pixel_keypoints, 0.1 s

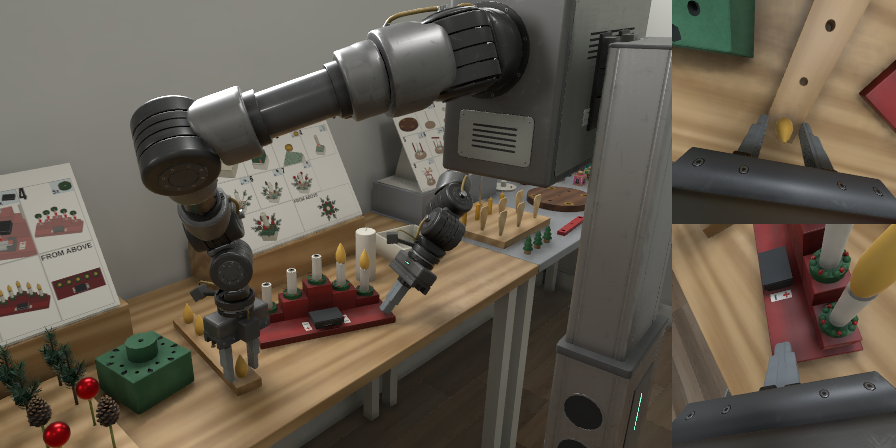R 111 182 1253, -57 82 9, -33 -33 88, 0. L -173 262 1047, 2 93 36, 69 -27 67, 44. Base. Camera 1432, -2 -93 -36

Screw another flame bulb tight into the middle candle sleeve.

R581558501552628499547620504 L400626500419701500391724500
